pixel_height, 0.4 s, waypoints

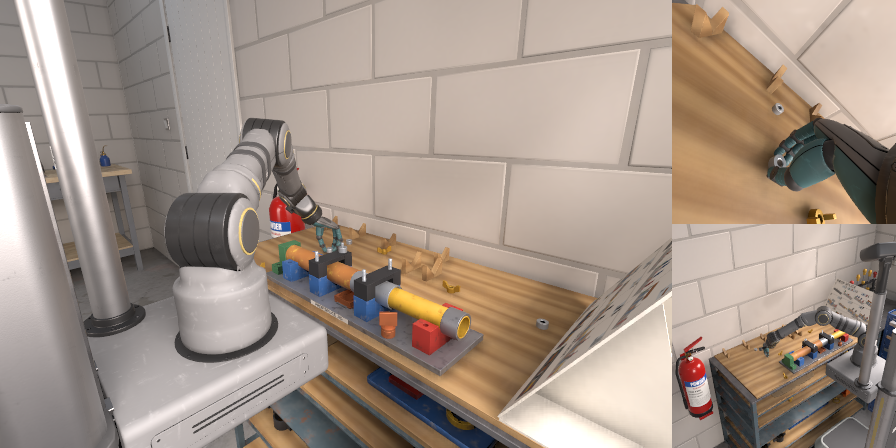R -36 383 1040, 0 100 0, 92 0 40, 13, tips 13 27 104, 18 54 105, 3 52 105. Base. Camera 411, -1 28 96, 100 4 0

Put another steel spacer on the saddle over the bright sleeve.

R327241049499501500487t500508498i499493498m501496499 B500500500
